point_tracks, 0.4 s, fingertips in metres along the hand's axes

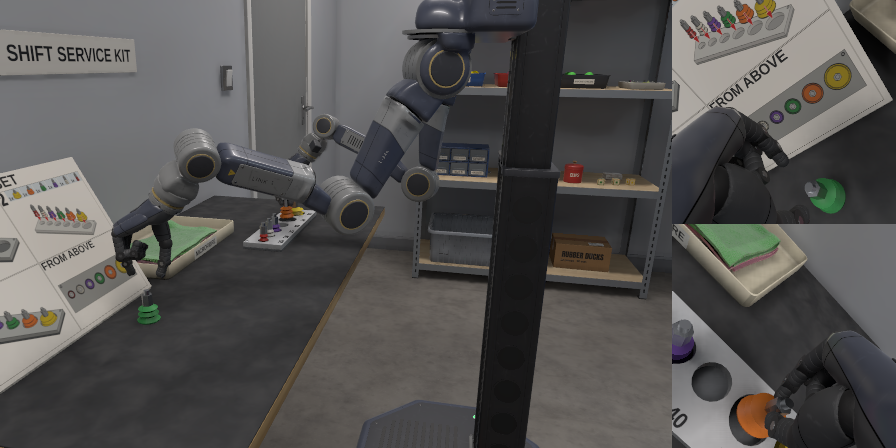R -140 -66 1540, -1 96 29, -100 -1 0, 3, tips 16 35 124, 16 60 125, 7 45 63, -10 43 56, -22 42 51. L -333 79 950, -1 96 29, 99 6 -14, 24, tips 15 -20 124, 15 -74 125, 6 -43 74, -10 -40 66, -21 -39 59. Base. Camera 448, 1 -96 -28
0: (284.8, 157.8, 1.506)
1: (289.5, 199.9, 1.540)
2: (281.5, 199.8, 1.540)
3 thumb: (0.016, 0.035, 0.124)
4 index: (0.016, 0.060, 0.125)
5 middle: (0.007, 0.045, 0.063)
6 ring: (-0.010, 0.043, 0.056)
7 little: (-0.022, 0.042, 0.051)
10: (138.5, 201.5, 0.916)
11: (156.4, 268.9, 0.947)
12: (132.9, 267.2, 0.954)
13 thumb: (0.015, -0.020, 0.124)
14 index: (0.015, -0.074, 0.125)
15 middle: (0.006, -0.043, 0.074)
16 ring: (-0.010, -0.040, 0.066)
17 little: (-0.021, -0.039, 0.059)
base: (0.000, 0.000, 0.000)

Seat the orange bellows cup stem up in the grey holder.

0: (284.5, 158.2, 1.506)
1: (288.7, 200.3, 1.540)
2: (281.6, 200.2, 1.540)
3 thumb: (0.016, 0.047, 0.120)
4 index: (0.018, 0.049, 0.121)
5 middle: (0.007, 0.045, 0.062)
10: (138.3, 201.6, 0.916)
11: (156.3, 269.0, 0.947)
12: (132.7, 267.3, 0.954)
17 little: (-0.022, -0.039, 0.060)
